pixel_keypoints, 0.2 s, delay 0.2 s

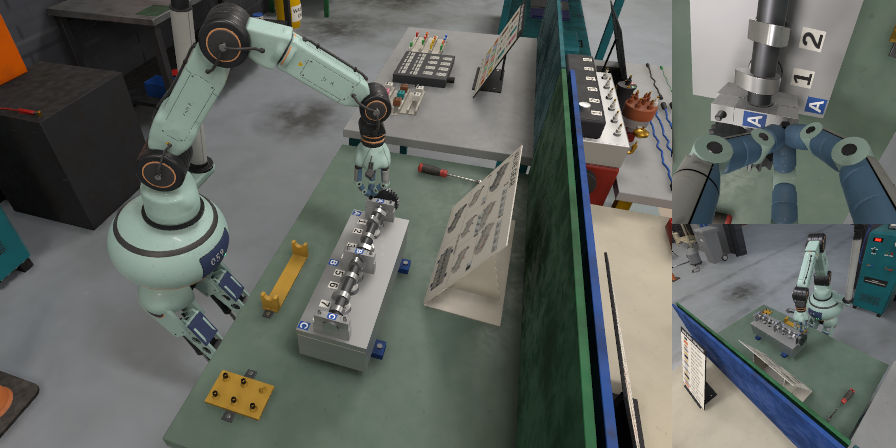R 94 -89 1217, 2 75 66, -79 -39 47, 0, tips 0 -7 146, 6 4 147, -7 4 147. Base. Camera 945, -2 -75 -66

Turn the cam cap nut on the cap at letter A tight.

R535396505537454507530452503t500504499i495498497m505498498
